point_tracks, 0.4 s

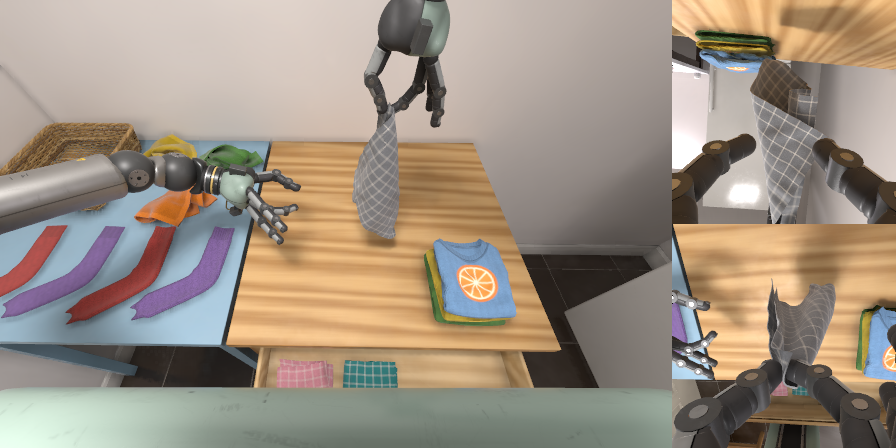R 87 -196 449, -14 57 81, 99 10 10, 0, tips 0 -9 146, 23 78 145, 0 7 148, -23 78 145. L -98 -60 608, 95 19 24, 1 -81 59, 40, tips 0 30 145, 23 -103 129, 0 -28 147, -23 -102 129. Base. Head 0 54. Camera 1444, 0 -58 -82
0: (415.5, 16.9, 0.353)
1: (382.1, 102.5, 0.448)
2: (393.9, 104.2, 0.450)
3: (0.000, -0.009, 0.146)
4: (0.023, 0.078, 0.145)
5: (0.000, 0.007, 0.148)
6: (-0.023, 0.078, 0.145)
10: (234.5, 183.8, 0.579)
11: (292.1, 186.0, 0.626)
12: (289.3, 206.2, 0.591)
13: (0.000, 0.030, 0.145)
14: (0.023, -0.103, 0.129)
15: (0.000, -0.028, 0.147)
16: (-0.023, -0.102, 0.129)
base: (0.000, 0.000, 0.000)
head: (0.001, 0.950)

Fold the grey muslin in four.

0: (416.0, 15.7, 0.354)
1: (382.9, 102.2, 0.448)
2: (394.1, 102.0, 0.453)
3: (0.000, 0.002, 0.141)
5: (0.000, -0.011, 0.140)
10: (234.4, 183.8, 0.579)
11: (292.0, 185.9, 0.626)
12: (289.2, 206.3, 0.590)
14: (0.023, -0.102, 0.130)
16: (-0.023, -0.103, 0.129)
head: (0.003, 0.950)
